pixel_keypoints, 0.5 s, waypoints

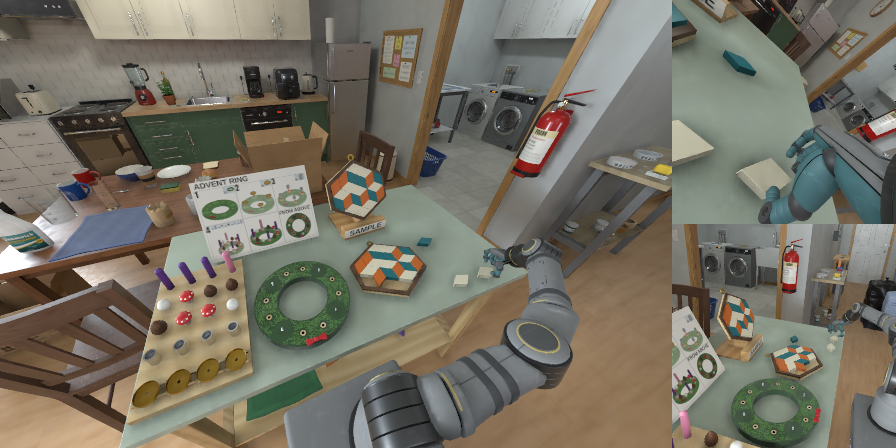R 539 157 792, -1 78 63, 11 -62 78, 28, tips 13 12 91, 13 67 92, 6 37 62. Base. Camera 1450, 0 -78 -63

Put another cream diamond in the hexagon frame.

R663535512651579508644561517t500499500i500500500m500500500 B500500500
